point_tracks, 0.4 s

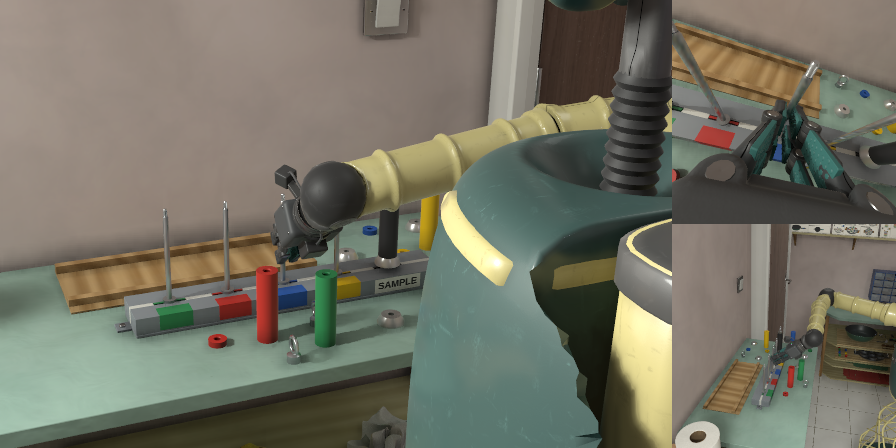R -76 31 1512, -31 30 90, 92 -13 36, 7. Base. Camera 709, 2 -92 -38
0: (307.8, 219.5, 1.404)
1: (276.7, 244.8, 1.507)
2: (293.3, 242.4, 1.517)
base: (0.000, 0.000, 0.000)

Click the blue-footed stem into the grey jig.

0: (306.7, 215.7, 1.404)
1: (278.3, 242.7, 1.508)
2: (290.7, 240.9, 1.515)
